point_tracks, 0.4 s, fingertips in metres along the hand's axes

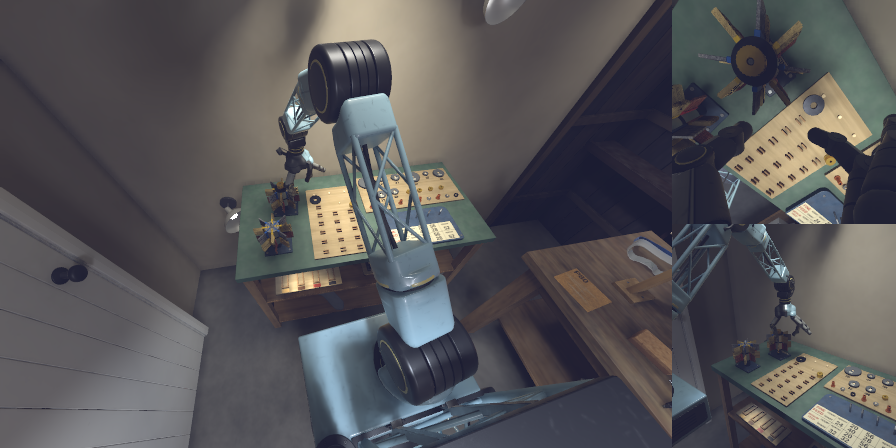R -153 -172 1056, -2 59 80, 56 -66 50, 74, tips 0 -55 176, 30 125 157, 0 42 172, -30 125 157. Camera 904, 0 -62 -79
0: (297.1, 161.9, 0.959)
1: (293.0, 190.1, 1.032)
2: (306.7, 177.7, 1.079)
3 thumb: (0.000, -0.055, 0.176)
4 index: (0.030, 0.125, 0.157)
5 middle: (0.000, 0.042, 0.172)
6 ring: (-0.030, 0.125, 0.157)

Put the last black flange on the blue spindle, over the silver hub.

0: (306.1, 155.7, 0.992)
1: (300.2, 178.5, 1.085)
2: (317.1, 177.0, 1.091)
3 thumb: (0.000, -0.043, 0.175)
4 index: (0.030, 0.122, 0.159)
5 middle: (0.000, 0.032, 0.167)
6 ring: (-0.030, 0.123, 0.159)
